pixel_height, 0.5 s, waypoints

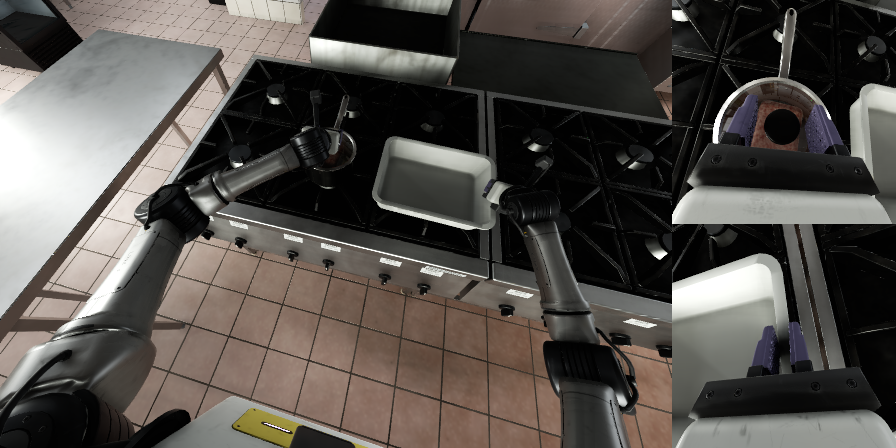R 473 561 378, 15 64 75, 95 11 -28, 16. L -23 491 518, 21 54 82, 97 0 -25, 60. Base. Camera 697, 0 91 42, 100 0 0

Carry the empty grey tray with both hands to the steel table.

R493187136500500500497 L335133242497501499500
